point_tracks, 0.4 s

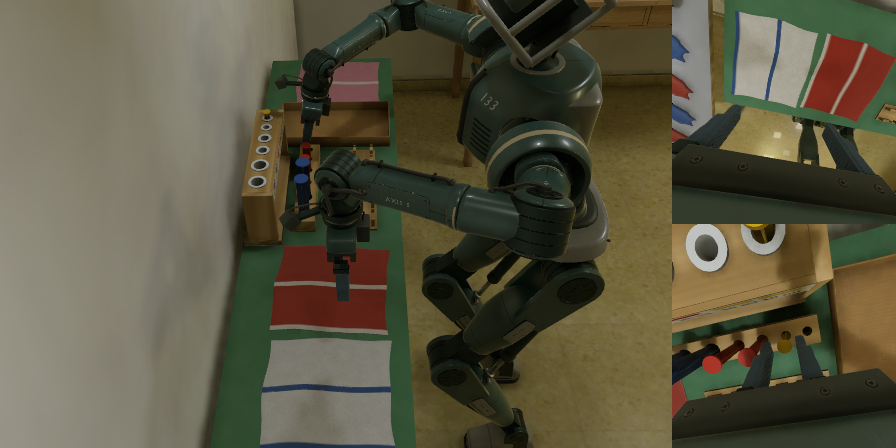R -75 -228 1797, -16 71 69, 2 -69 72, 31. L 14 75 1209, 4 72 69, 3 -69 72, 110. Base. Camera 1195, -4 -72 -69
0: (312.5, 95.0, 1.715)
1: (305.4, 140.1, 1.779)
2: (306.4, 128.1, 1.816)
10: (340.6, 216.1, 1.125)
11: (343.9, 239.8, 1.255)
12: (342.2, 295.7, 1.162)
base: (0.000, 0.000, 0.000)

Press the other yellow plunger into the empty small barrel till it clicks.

0: (312.8, 98.0, 1.720)
1: (305.5, 142.8, 1.784)
2: (306.6, 130.8, 1.821)
